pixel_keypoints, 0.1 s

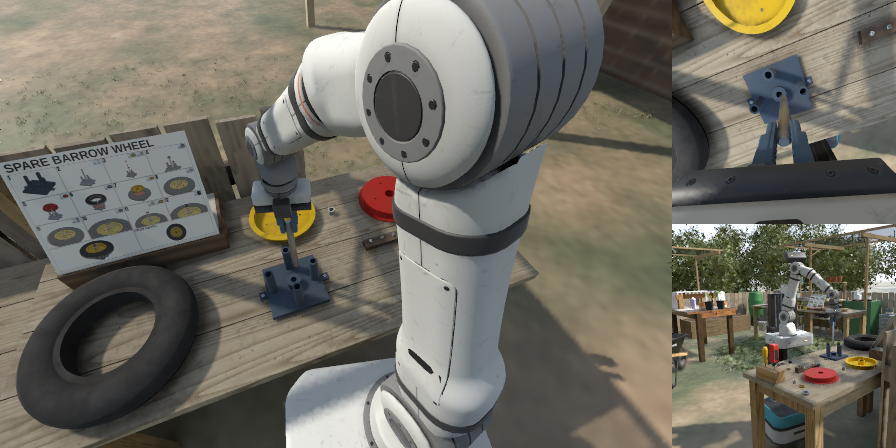R -106 6 654, 0 65 76, 100 -7 5, 15. Base. Head -7 49. Camera 757, 0 -66 -75

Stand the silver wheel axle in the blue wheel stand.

R441460531443516527455516526 B500500500
